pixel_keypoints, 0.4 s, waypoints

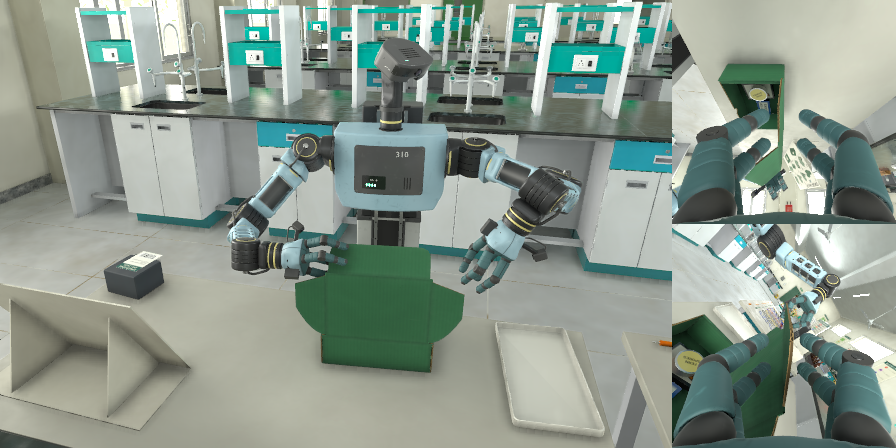R 15 78 1102, 99 5 -13, -9 -54 -84, 31, tips 18 -23 131, 19 24 130, -19 23 131, -19 -23 131. L 283 109 1031, -49 77 42, -15 40 -91, 30, tips 18 23 131, 19 -23 131, -19 -23 131, -19 23 131. Base. Camera 771, -1 -92 -40

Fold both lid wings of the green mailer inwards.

R418544491471554497470541502t500500500i500500500m500500500r500500500 L671511500636587497634568503t500500500i500500500m500499501r500501500
